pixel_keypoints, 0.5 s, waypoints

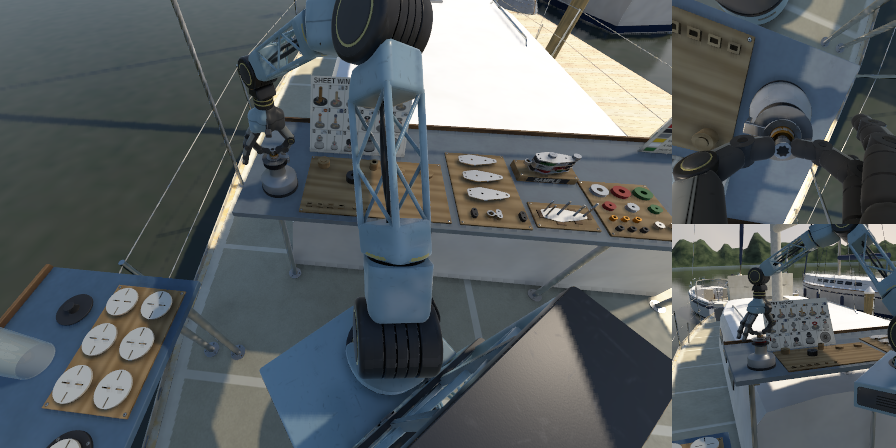R -225 -255 972, -4 61 79, -99 11 -13, 15, tips 0 -22 157, 30 95 176, 0 17 159, -30 96 175. Base. Camera 770, 0 -61 -79

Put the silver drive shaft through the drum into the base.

R431347503443392503430393502t500499500i500500500m500500501r500500500 B500500500
